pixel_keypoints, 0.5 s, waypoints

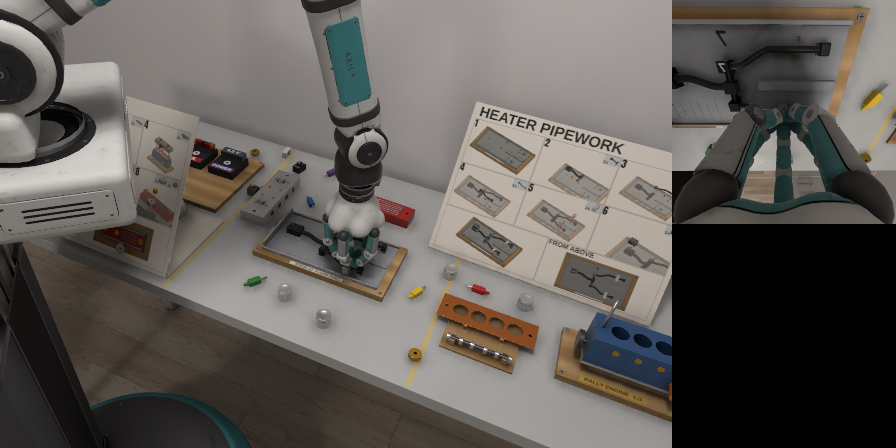R 28 61 1007, -4 76 65, 20 64 -74, 1, tips 0 -8 145, 9 -2 145, 6 9 146, -4 5 144, -11 -4 147. Base. Camera 733, 6 -77 -64

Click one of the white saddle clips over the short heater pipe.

R518458489513532488515539492t500505498i492502496m494491494r504496497l511504494 B500500500
